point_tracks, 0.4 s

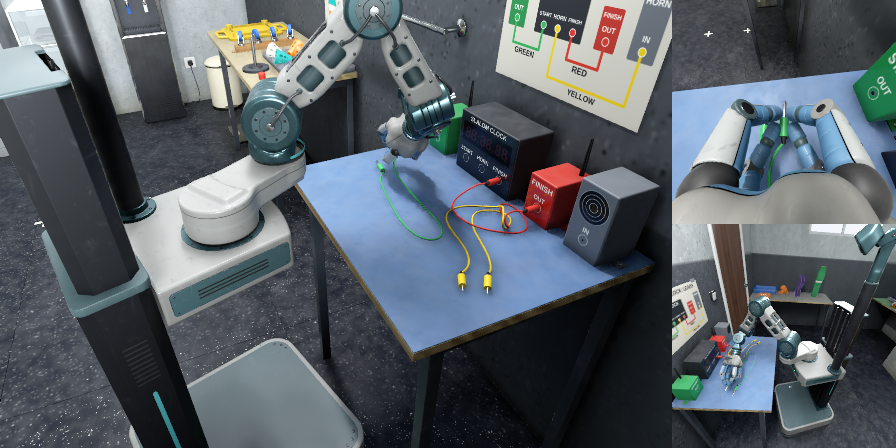R 152 -202 1221, -16 10 98, 82 57 8, 16, tips 0 -17 157, 16 0 157, 0 19 159, -19 0 159. Base. Camera 614, -4 -81 -58
0: (407.8, 132.6, 1.104)
1: (387.6, 141.7, 1.220)
2: (398.8, 149.8, 1.223)
3: (0.000, -0.017, 0.157)
4: (0.016, 0.000, 0.157)
5: (0.000, 0.019, 0.159)
6: (-0.019, 0.000, 0.159)
base: (0.000, 0.000, 0.000)

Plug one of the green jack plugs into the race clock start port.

0: (407.9, 132.1, 1.102)
1: (389.8, 142.8, 1.219)
2: (396.5, 147.7, 1.221)
3: (0.000, -0.016, 0.158)
5: (0.000, 0.009, 0.153)
6: (-0.009, 0.000, 0.154)
